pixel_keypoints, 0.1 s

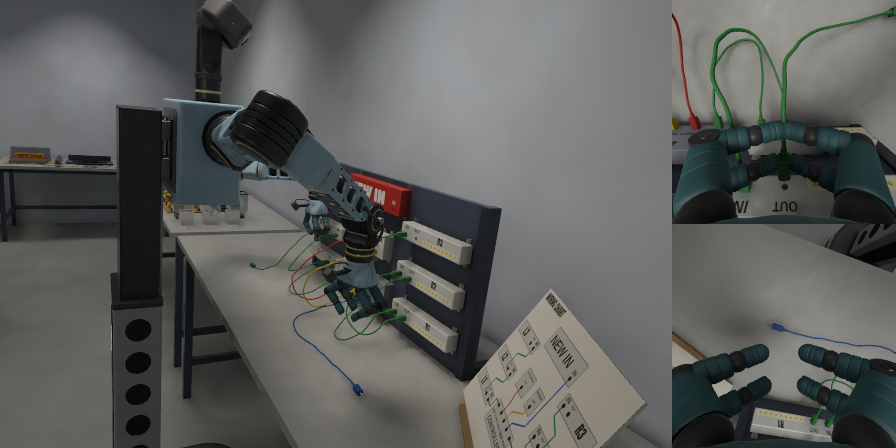R 36 199 1008, -8 97 24, -68 -23 70, 24, tips 19 -20 109, 19 20 109, -19 20 109, -19 -20 109. L -70 44 1650, -5 97 24, -42 -24 88, 0, tips 19 4 108, 19 -5 107, -19 -11 108, -19 11 107. Base. Camera 589, 9 -97 -22

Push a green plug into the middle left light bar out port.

R521559500525647498508633502t500499500i500500500m500500500r500500500 L482467503480516505483519500t500486486i500520478m500521479r500479480 B500500500
